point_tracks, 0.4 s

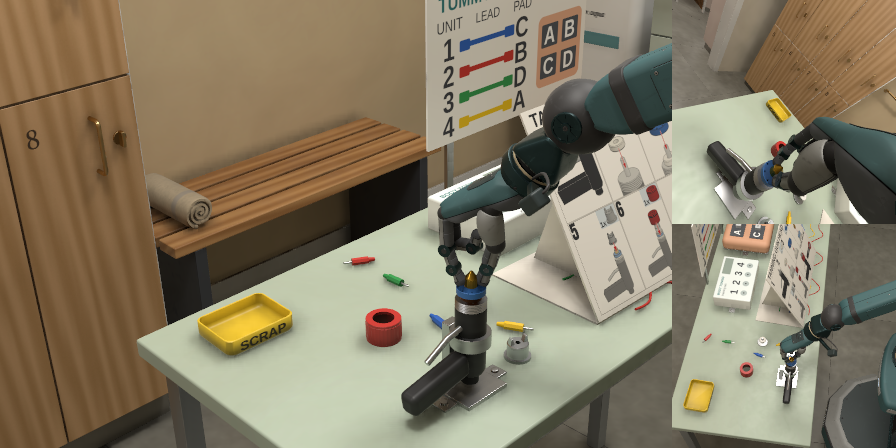R 156 58 1098, 5 90 44, -81 -22 54, 0, tips 9 36 124, 21 57 126, 7 44 70. Camera 704, -5 -90 -44
0: (471.5, 178.1, 1.046)
1: (477.9, 275.7, 1.093)
2: (462.4, 271.3, 1.104)
3: (0.009, 0.036, 0.124)
4: (0.021, 0.057, 0.126)
5: (0.007, 0.044, 0.070)

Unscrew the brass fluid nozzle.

0: (471.3, 178.2, 1.046)
1: (477.8, 275.7, 1.093)
2: (462.2, 271.3, 1.104)
3: (0.002, 0.036, 0.125)
4: (0.028, 0.057, 0.126)
